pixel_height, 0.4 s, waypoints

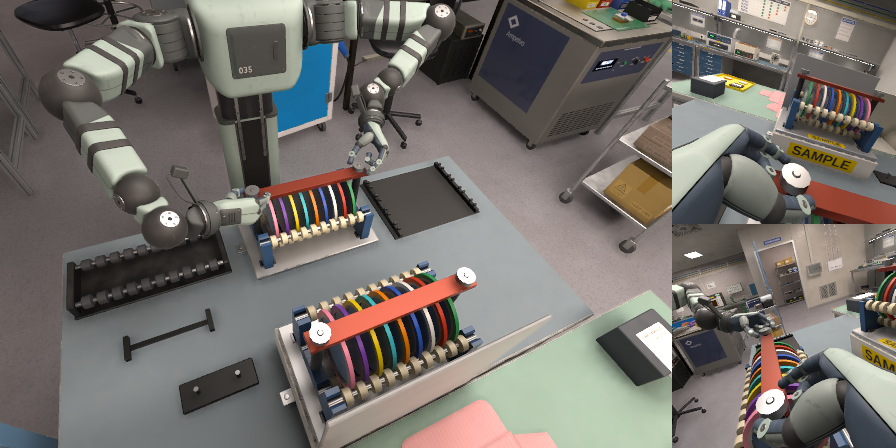R -126 549 517, 12 42 90, 99 0 -14, 25, tips 13 13 104, 12 66 105, 6 36 62, -8 33 56. L 105 550 627, -56 42 -71, -79 -1 62, 25, tips 12 -14 104, 13 -65 105, 6 -37 62, -8 -34 55. Base. Camera 734, 7 77 63, 100 -9 0

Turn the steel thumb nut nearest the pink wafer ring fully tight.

R252193182533501495500t500500500i500500500m500500501r500500499 L360166181473500520501t500500500i500500500m500500500r500500499 B500500500
